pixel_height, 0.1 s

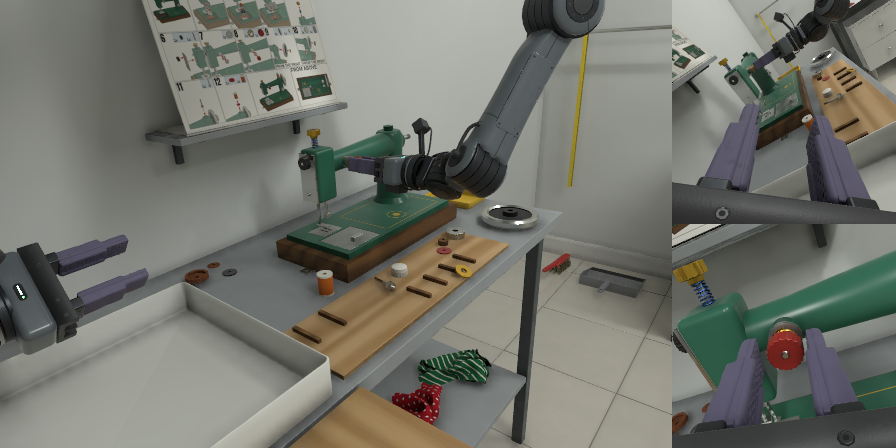R 34 251 979, -74 0 67, 66 17 73, 34. L -260 223 491, 68 0 74, 53 69 -49, 38. Base. Camera 449, -3 36 93, 100 7 0

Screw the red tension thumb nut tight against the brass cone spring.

R360163197500500500494 L124262225
